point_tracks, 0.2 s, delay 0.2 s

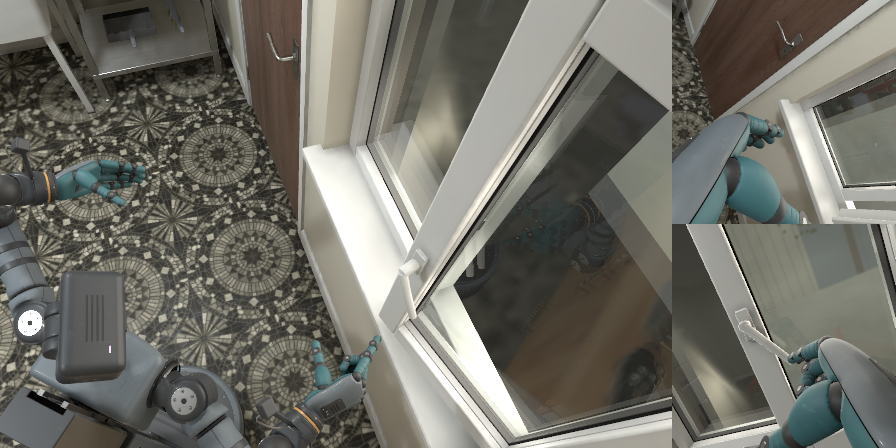R 19 220 925, 11 -66 74, 95 -14 -27, 72, tips 15 -12 123, 15 106 124, 6 44 74, -10 40 66, -21 39 60. L -426 -79 1044, 94 29 17, -4 61 -79, 96, tips 15 12 123, 21 -106 124, 4 -106 125, -13 -107 122, -28 -104 102. Camera 2147, 8 -47 -88
0: (338.2, 403.9, 0.836)
1: (321.5, 345.1, 0.937)
2: (369.6, 341.0, 0.912)
3: (0.015, -0.012, 0.123)
4: (0.015, 0.106, 0.124)
5: (0.006, 0.044, 0.074)
6: (-0.010, 0.040, 0.066)
7: (-0.021, 0.039, 0.060)
10: (68.5, 166.6, 1.023)
11: (117.8, 200.7, 0.998)
12: (138.3, 169.8, 1.090)
13: (0.015, 0.012, 0.123)
14: (0.021, -0.106, 0.124)
15: (0.004, -0.106, 0.125)
16: (-0.013, -0.107, 0.122)
17: (-0.028, -0.104, 0.102)

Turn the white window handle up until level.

0: (337.7, 404.8, 0.844)
1: (321.3, 346.4, 0.946)
2: (368.8, 342.4, 0.921)
4: (0.016, 0.106, 0.124)
5: (0.006, 0.043, 0.075)
10: (70.3, 169.3, 1.031)
11: (119.3, 203.2, 1.006)
12: (139.6, 172.3, 1.098)
